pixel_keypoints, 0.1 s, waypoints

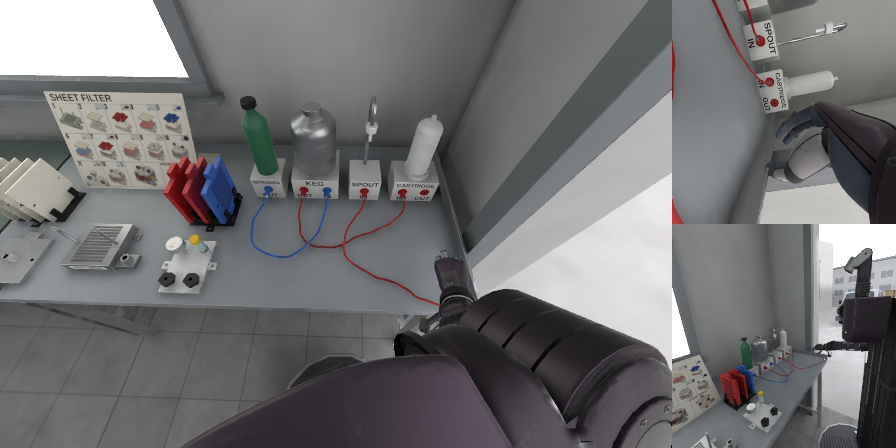R 282 113 625, 51 3 86, -26 -94 19, 31, tips 13 17 104, 20 61 106, 6 61 105, -8 33 55, -18 33 50. Base. Head -22 56. Camera 1484, 0 -56 -83

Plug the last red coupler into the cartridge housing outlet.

R620596470625619461620587477t500500500i500500500m500500500r500500499l500500500 B500500500 E496500
